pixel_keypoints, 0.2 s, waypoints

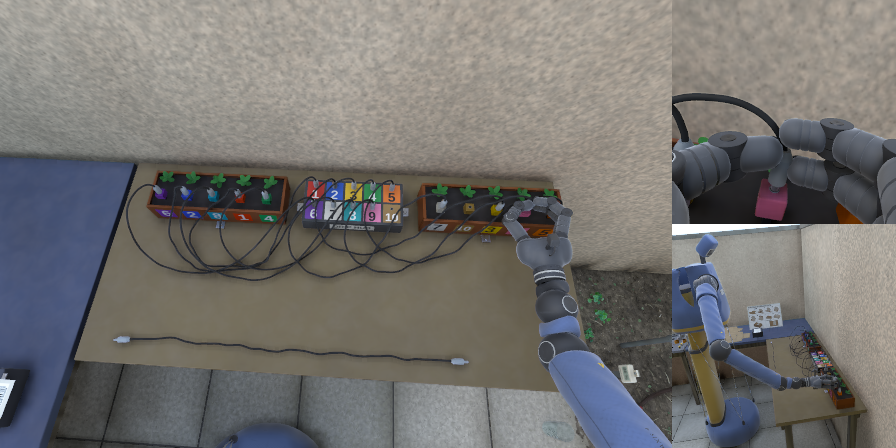R 478 -55 883, 7 -88 47, 98 -2 -18, 0, tips 0 -13 159, 15 6 159, -15 13 162. Base. Camera 927, -1 -41 -91

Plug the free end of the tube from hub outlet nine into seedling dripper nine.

R702534508688467508697467508t500515491i500491495m500483491 B500500500
